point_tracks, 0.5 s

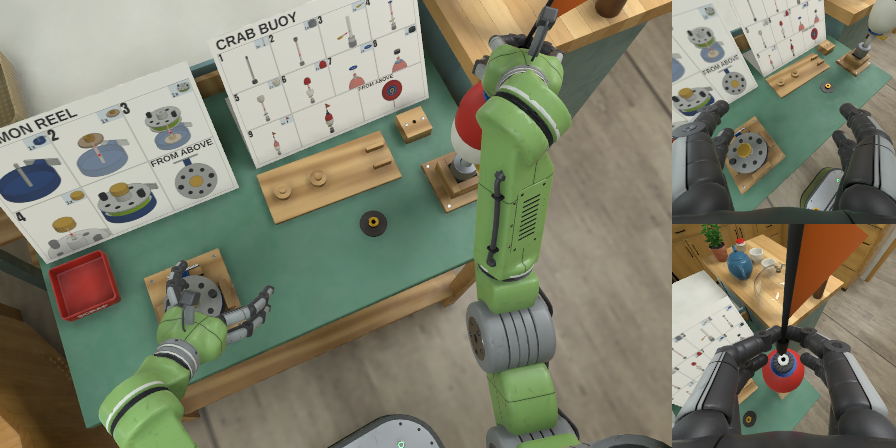R 259 -236 812, 26 -51 82, 95 28 -13, 0, tips 19 -8 146, 18 8 146, -18 27 146, -18 -28 147. L -175 101 899, 22 -49 84, 96 27 -9, 124, tips 19 70 147, 18 -70 146, -18 -70 147, -18 70 147. Camera 1157, 0 -32 -95
0: (521.0, 80.6, 0.713)
1: (513.6, 52.7, 0.813)
2: (527.8, 56.2, 0.811)
3: (0.019, -0.008, 0.146)
4: (0.018, 0.008, 0.146)
5: (-0.018, 0.027, 0.146)
6: (-0.018, -0.028, 0.147)
10: (188.6, 339.2, 0.798)
11: (265.9, 301.0, 0.893)
12: (178.3, 275.2, 0.906)
13: (0.019, 0.070, 0.147)
14: (0.018, -0.070, 0.146)
15: (-0.018, -0.070, 0.147)
16: (-0.018, 0.070, 0.147)

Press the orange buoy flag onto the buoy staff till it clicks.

0: (509.6, 93.8, 0.738)
1: (508.3, 65.0, 0.836)
2: (522.2, 68.2, 0.833)
3: (0.019, 0.004, 0.140)
4: (0.018, -0.010, 0.137)
5: (-0.018, 0.028, 0.147)
10: (188.3, 339.1, 0.798)
11: (265.8, 301.0, 0.893)
12: (178.0, 275.1, 0.906)
